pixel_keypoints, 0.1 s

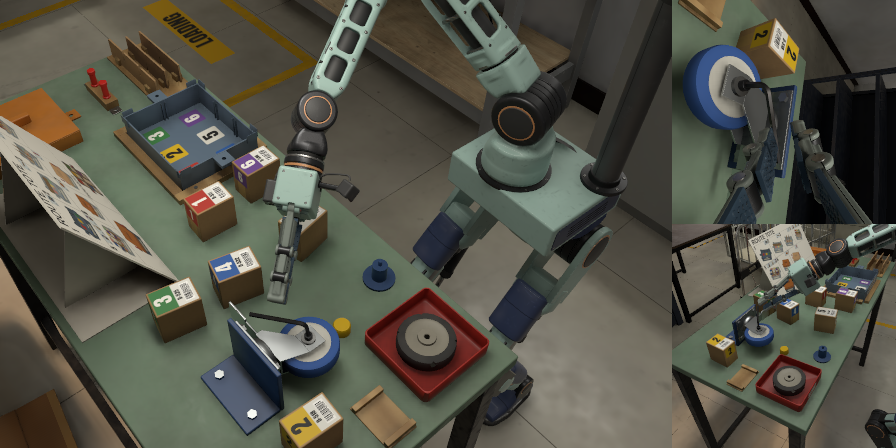R -87 100 1076, -18 97 -15, -6 -16 -98, 18. Base. Camera 1025, 1 -66 -75

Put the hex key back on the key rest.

R461494516446606506441601508
